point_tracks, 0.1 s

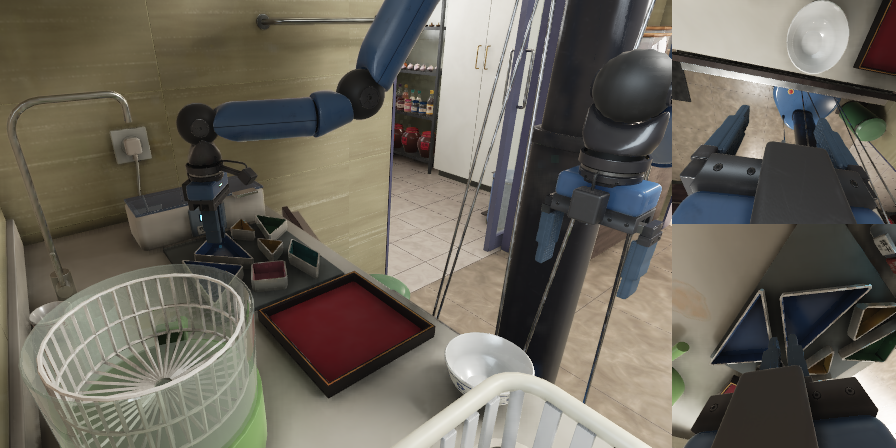R -245 21 857, 2 90 43, 8 -43 90, 14. L 319 56 541, 1 90 43, -58 -34 74, 94. Base. Camera 473, -1 -90 -43
0: (206.1, 177.6, 0.806)
1: (212.0, 237.4, 0.842)
2: (217.6, 229.9, 0.872)
10: (607.4, 178.1, 0.490)
11: (541.1, 249.4, 0.584)
12: (631.4, 286.9, 0.499)
base: (0.000, 0.000, 0.000)

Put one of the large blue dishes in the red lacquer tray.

0: (201.9, 184.7, 0.815)
1: (206.9, 243.5, 0.851)
2: (213.8, 235.9, 0.881)
10: (607.4, 178.3, 0.490)
11: (541.0, 249.5, 0.584)
12: (631.4, 287.0, 0.499)
